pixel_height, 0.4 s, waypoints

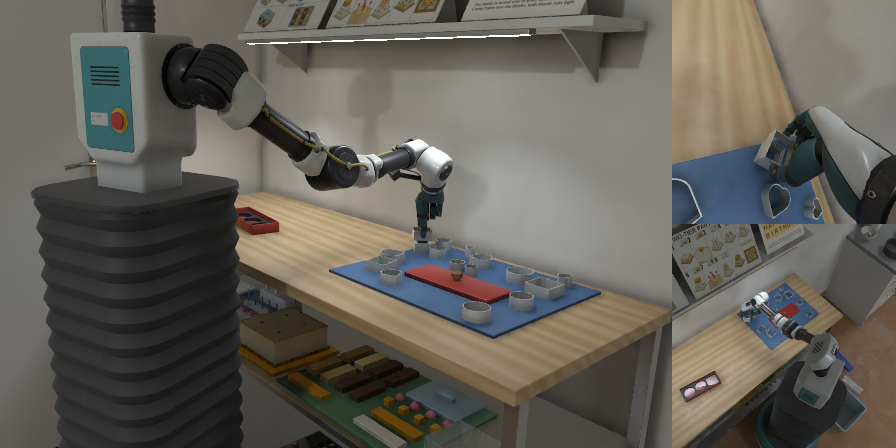R 242 434 1660, 0 100 1, 4 -1 100, 29, tips 15 16 124, 15 76 125, 6 44 67, -10 42 59, -21 40 54. Base. Camera 500, 0 25 97, 100 -1 0

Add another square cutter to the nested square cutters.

R421232057500500500485t500507499i501494499m500500500r500500499l501500500 B500500500
